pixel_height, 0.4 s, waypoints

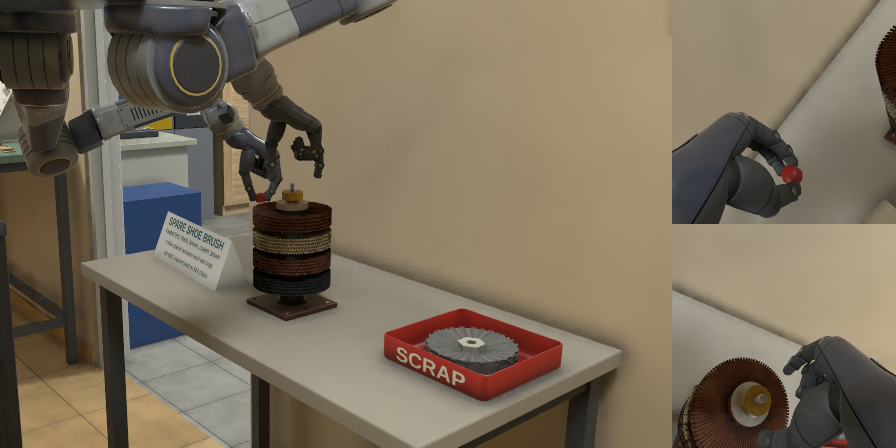R -65 224 1306, 1 100 0, 92 0 40, 45, tips 15 6 124, 15 88 126, 6 43 74, -10 41 65, -22 40 58. L -145 305 1506, 1 100 0, -94 1 -35, 12, tips 15 -31 125, 24 -58 126, 6 -57 126, -10 -43 56, -22 -42 51. Base. Camera 473, 0 23 97, 100 -2 0

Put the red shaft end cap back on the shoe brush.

R323170263500478500501t500499500m500500500r500499500l500499501 L270166233500502500488t503485496i497511496m500503499r500500500l501501501 B500500500
